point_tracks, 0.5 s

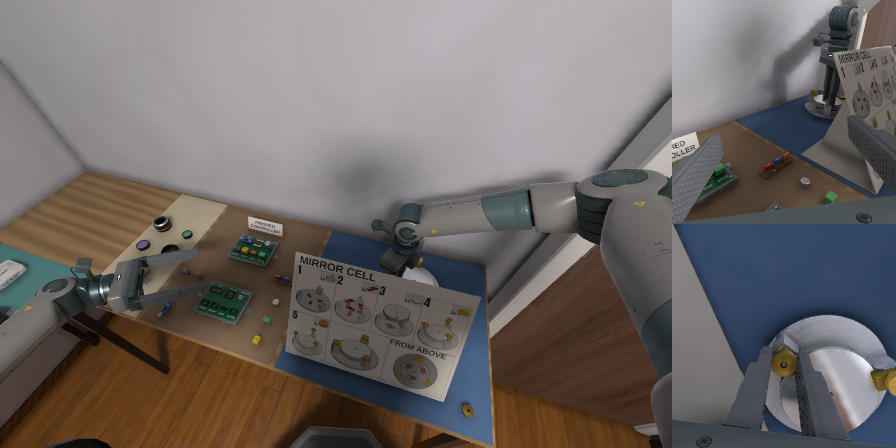R 174 169 835, 0 67 74, 71 -53 47, 24. L -354 114 703, 91 -18 38, 41 51 -76, 128. Base. Camera 1569, 0 -67 -74
0: (400.0, 256.3, 0.746)
1: (388.7, 284.4, 0.825)
2: (397.7, 275.2, 0.845)
10: (137.8, 280.7, 0.657)
11: (195.0, 288.6, 0.647)
12: (193.1, 251.4, 0.759)
base: (0.000, 0.000, 0.000)

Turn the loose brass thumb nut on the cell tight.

0: (399.5, 256.7, 0.746)
1: (389.6, 278.9, 0.838)
2: (396.3, 280.9, 0.833)
10: (137.7, 280.7, 0.657)
11: (194.9, 288.6, 0.646)
12: (193.0, 251.3, 0.758)
